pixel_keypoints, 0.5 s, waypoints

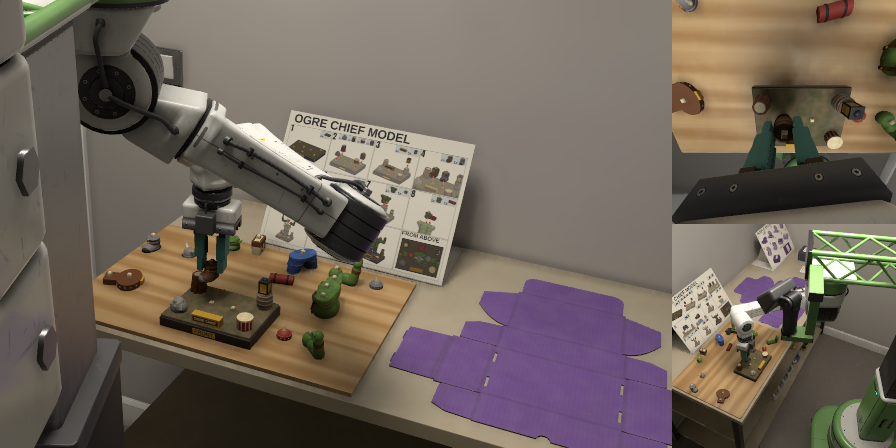R -225 71 1443, -7 90 43, 98 14 -13, 27. Base. Camera 1651, 7 -90 -43

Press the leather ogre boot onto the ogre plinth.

R375499497364586496386589498 B500500500
